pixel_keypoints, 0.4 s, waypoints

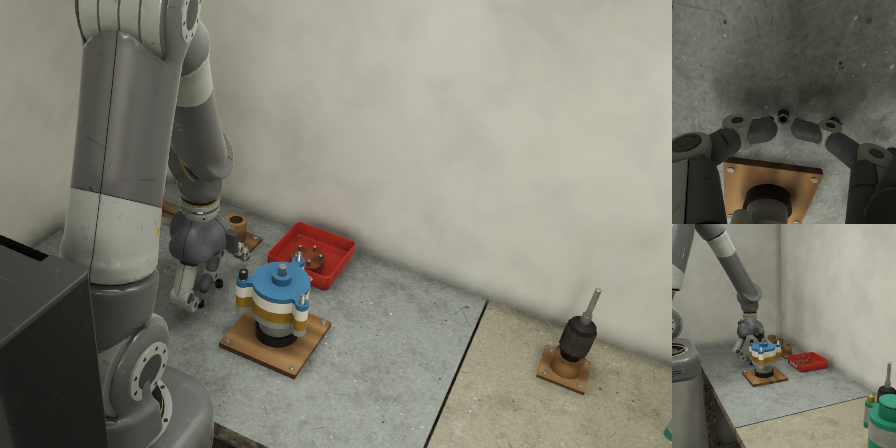R -235 121 1214, -12 81 57, 30 -52 80, 13, tips 0 -19 158, 30 125 157, 0 17 161, -30 123 159. Camera 853, 11 -81 -58

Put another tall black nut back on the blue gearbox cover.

R365530505360621503369602507t500500500i500499500m500501500r500503497
